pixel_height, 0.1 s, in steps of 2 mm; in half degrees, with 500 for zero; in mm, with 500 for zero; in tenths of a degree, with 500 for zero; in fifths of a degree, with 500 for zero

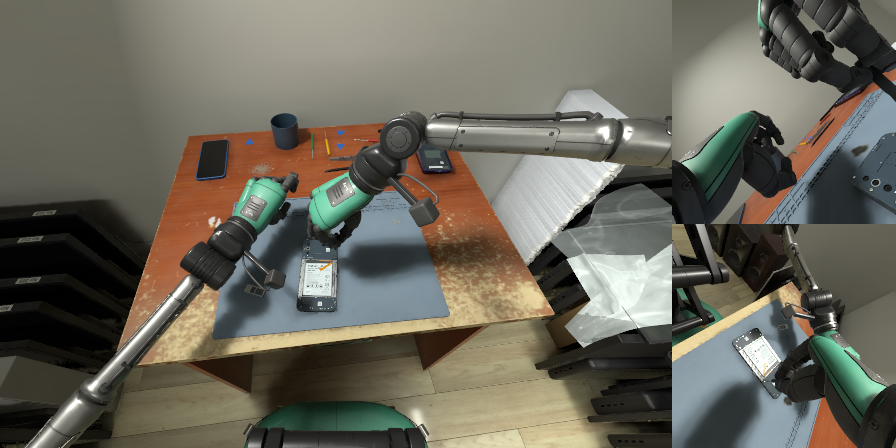R 1 415 278, 4 99 11, -95 7 -31, 0, tips 13 38 124, 21 48 122, 4 54 123, -9 33 67, -19 34 62. L -94 434 401, 26 63 73, -38 76 -52, 10, tips 17 -29 107, 18 -65 108, 6 -43 74, -10 -40 66, -21 -40 60. Base. Head 0 44. Camera 1258, 0 80 60, 100 0 0

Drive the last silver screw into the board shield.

R335240421500518500501t498508497i500499500m501495498r500500500l501500500 L290195412500500500499t500500500i500501500m500500500r500500499l500500500 B500500500 E500500
